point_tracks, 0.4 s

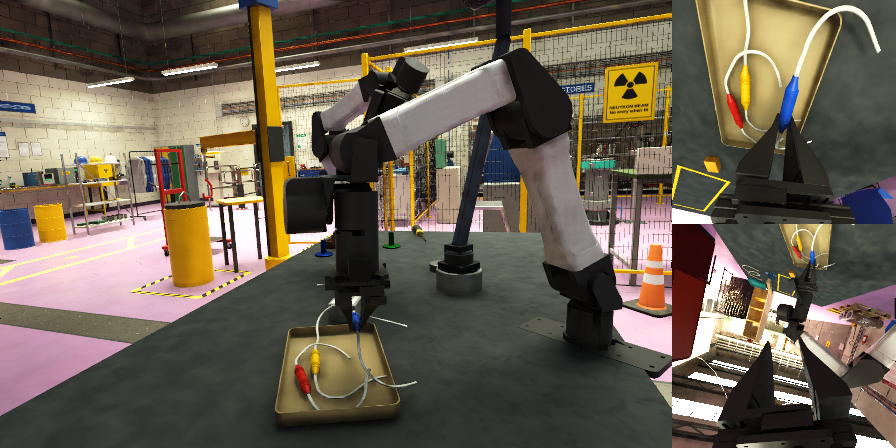R 70 -153 821, -35 55 -76, 90 43 -10, 36. L 29 145 587, 2 99 10, 100 -3 2, 13. Camera 1159, -6 -99 -16
0: (384.3, 126.4, 0.912)
1: (356.9, 142.6, 0.824)
2: (381.7, 153.9, 0.818)
10: (353.6, 241.0, 0.574)
11: (366.4, 322.0, 0.587)
12: (344.0, 322.7, 0.586)

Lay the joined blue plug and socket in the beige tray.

0: (384.3, 126.4, 0.912)
1: (357.0, 142.6, 0.824)
2: (381.7, 153.8, 0.818)
10: (352.7, 245.1, 0.567)
11: (366.8, 325.6, 0.584)
12: (347.7, 327.1, 0.582)
